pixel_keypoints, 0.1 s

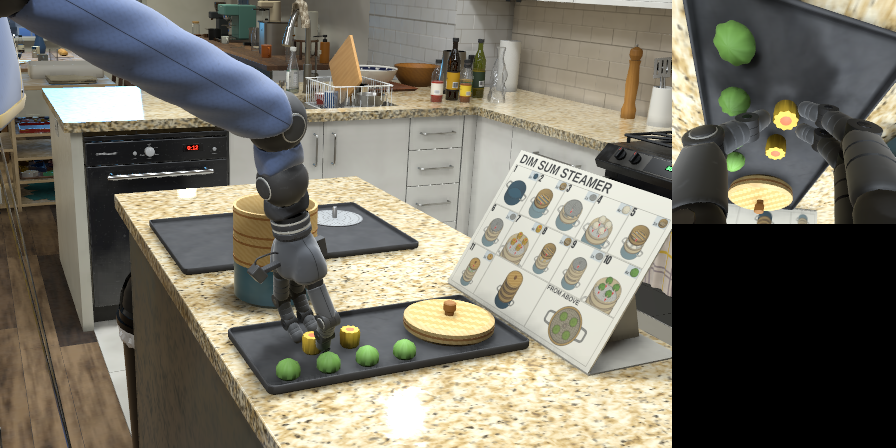R -37 173 1294, 16 90 40, -55 -26 79, 32, tips 0 -28 177, 15 26 179, -15 26 178. Base. Camera 583, 3 -96 -29

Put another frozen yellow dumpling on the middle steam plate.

R463567502485675500467656503t500500500i500500500m500499500 B500500500
